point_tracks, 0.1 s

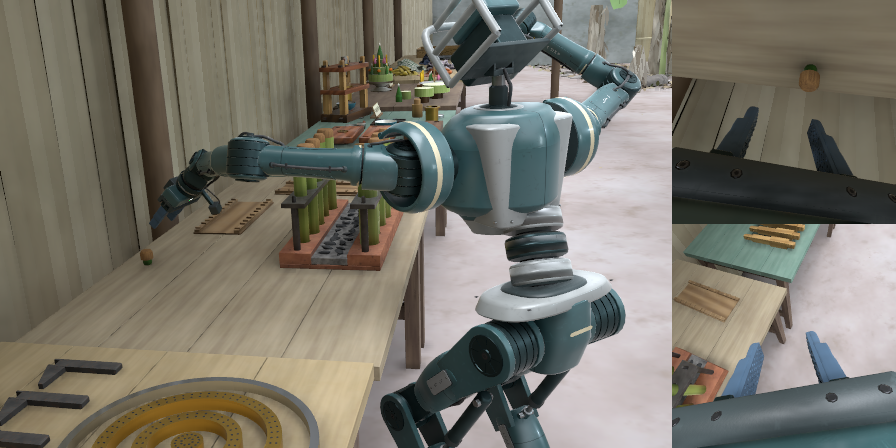R 452 -434 2025, -18 45 87, 93 -21 29, 50. L -437 -13 1773, -60 61 51, -43 29 -85, 58. Base. Camera 1350, -5 -95 -30
0: (507.5, 45.1, 1.920)
1: (480.6, 74.8, 2.015)
2: (501.7, 71.3, 2.036)
10: (185.9, 187.7, 1.711)
11: (152.4, 222.3, 1.739)
12: (172.2, 213.7, 1.806)
base: (0.000, 0.000, 0.000)

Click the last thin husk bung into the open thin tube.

0: (507.5, 45.2, 1.921)
1: (480.6, 74.9, 2.015)
2: (501.7, 71.4, 2.036)
10: (175.2, 201.8, 1.721)
11: (141.4, 236.7, 1.744)
12: (160.1, 227.4, 1.812)
